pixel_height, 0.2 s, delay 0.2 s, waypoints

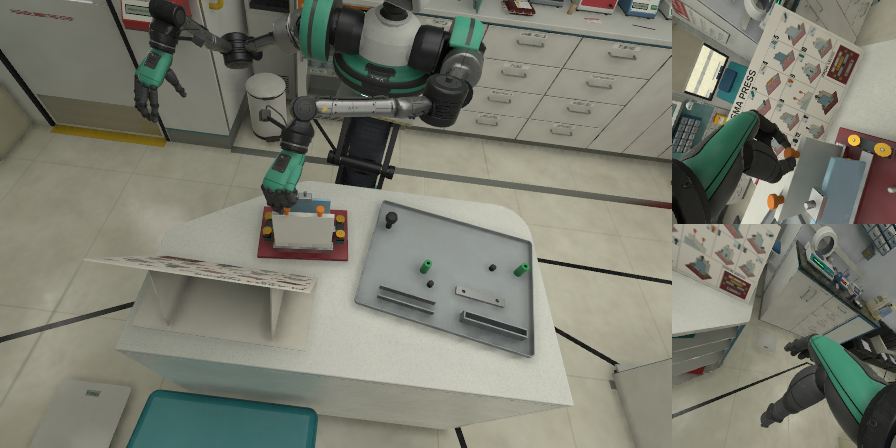R -406 647 794, 0 100 1, -45 1 -89, 96, tips 15 -12 123, 21 106 124, 4 106 125, -13 107 122, -28 104 102. L -66 660 481, 20 96 -19, 58 4 82, 6, tips 16 -31 124, 18 -59 126, 7 -45 63, -10 -43 56, -22 -42 51. Base. Camera 868, 7 83 55, 100 -8 0

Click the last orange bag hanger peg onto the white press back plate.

R167104222500499500500t500500500 L284205211500500500494t502480493i501522491m500500500r500501501l500500500 B500500500
